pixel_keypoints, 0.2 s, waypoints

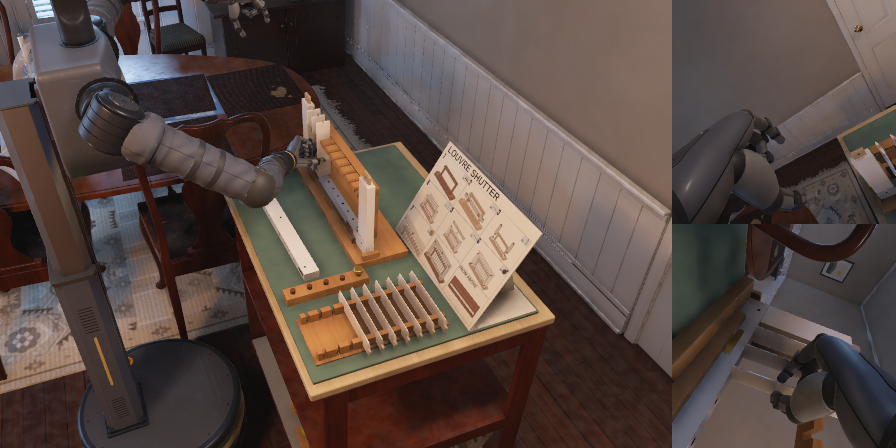R -50 -199 1920, 87 2 50, -38 -62 68, 4, tips 15 34 124, 16 61 125, 7 45 64, -10 42 58, -22 41 53. L -230 -560 1816, 32 63 70, -84 54 -10, 43, tips 15 -7 124, 15 -86 125, 6 -43 74, -10 -40 66, -22 -39 59. Base. Camera 1191, -1 -78 -63

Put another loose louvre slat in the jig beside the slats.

R438397496477406494473397497t500500500i500499500m499499507r500499505l501499504 L400149500408213500430194500t500500500i500500500m500500500r500500500l500500500
